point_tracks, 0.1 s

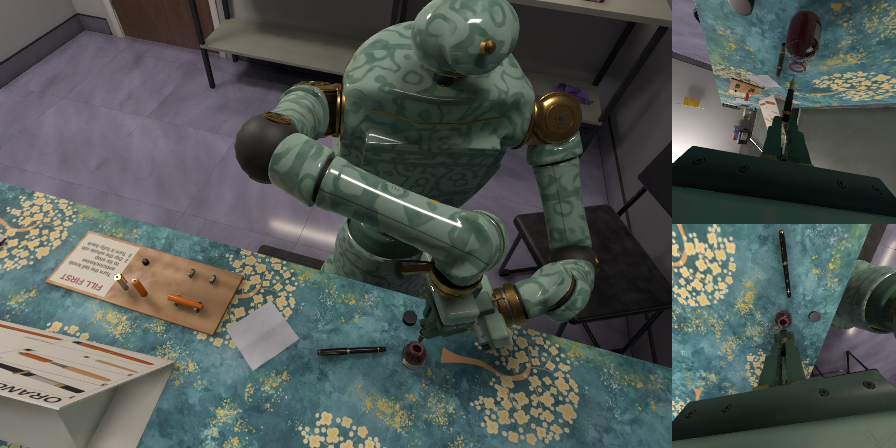R 157 151 654, -3 61 79, -16 -78 60, 7. L 160 179 692, -89 35 29, 10 78 -61, 9. Base. Camera 1563, 3 -61 -79
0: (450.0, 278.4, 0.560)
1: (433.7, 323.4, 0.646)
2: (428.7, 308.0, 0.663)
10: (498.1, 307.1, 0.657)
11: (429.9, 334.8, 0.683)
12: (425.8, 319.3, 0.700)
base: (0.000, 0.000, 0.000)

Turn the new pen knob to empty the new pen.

0: (451.0, 278.3, 0.559)
1: (437.4, 321.5, 0.648)
2: (426.7, 310.0, 0.660)
10: (497.9, 307.2, 0.657)
11: (429.5, 334.2, 0.684)
12: (425.8, 319.9, 0.700)
